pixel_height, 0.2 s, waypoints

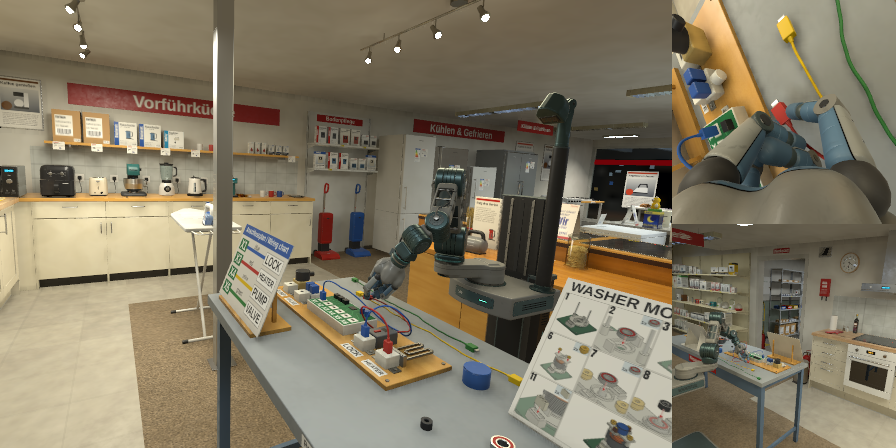R 138 418 1231, -45 82 34, 55 56 -62, 0, tips 0 24 126, 17 0 155, 0 -18 91, -17 0 155. Base. Camera 467, 1 15 99, 100 -5 0

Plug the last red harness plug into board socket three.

R369287076478519501500t500504495i481500489m500495502r519500489 B500500500
